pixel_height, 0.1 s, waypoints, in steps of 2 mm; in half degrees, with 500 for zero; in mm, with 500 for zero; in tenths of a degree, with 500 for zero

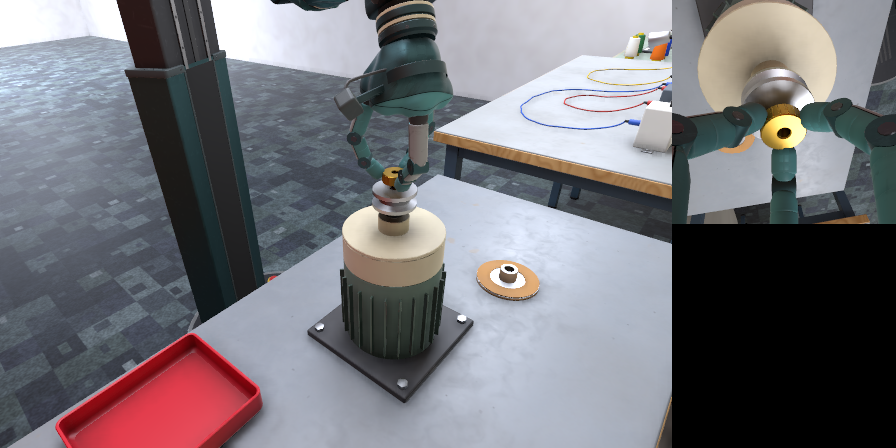R 64 223 481, -5 98 18, -26 -18 95, 26, tips 0 -22 151, 18 11 151, -18 10 152. Base. Camera 1224, -2 53 85, 100 5 0

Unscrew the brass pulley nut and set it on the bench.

R394169501501501500487t500500500i500499500m500499500 B500500500
